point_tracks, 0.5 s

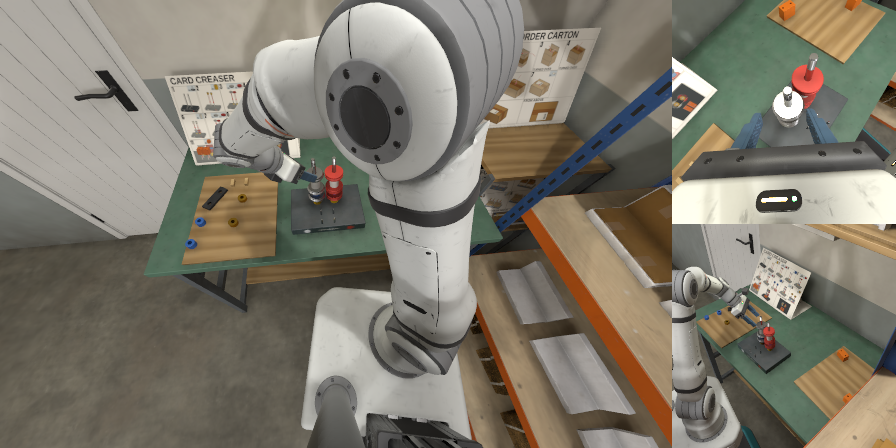R -90 -146 623, 45 1 89, 73 58 -37, 64. Base. Camera 646, 0 -53 -85
0: (272.4, 159.0, 0.516)
1: (292.6, 163.2, 0.638)
2: (312.8, 178.1, 0.607)
base: (0.000, 0.000, 0.000)

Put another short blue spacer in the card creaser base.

0: (224.9, 172.7, 0.504)
1: (251.7, 174.9, 0.625)
2: (268.8, 183.7, 0.607)
